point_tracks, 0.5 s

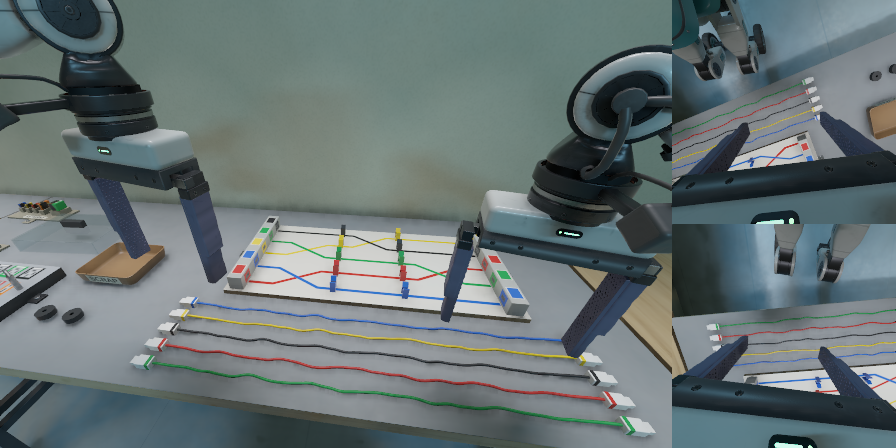R 213 126 329, 0 85 52, -94 -18 30, 128. L -218 46 355, 0 85 52, -94 -18 30, 128. Base. Head 21 31. Camera 1208, 0 -85 -52
0: (545.3, 246.2, 0.267)
1: (577.1, 342.8, 0.307)
2: (442.6, 307.2, 0.351)
10: (139.2, 172.4, 0.293)
11: (134.8, 245.8, 0.377)
12: (217.7, 270.2, 0.333)
base: (0.000, 0.000, 0.000)
head: (0.360, 0.548)

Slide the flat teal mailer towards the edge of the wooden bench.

0: (545.9, 246.4, 0.265)
1: (577.7, 343.2, 0.306)
2: (442.7, 307.4, 0.350)
10: (138.1, 172.4, 0.291)
11: (134.1, 245.9, 0.376)
12: (217.1, 270.4, 0.332)
base: (0.007, 0.000, -0.026)
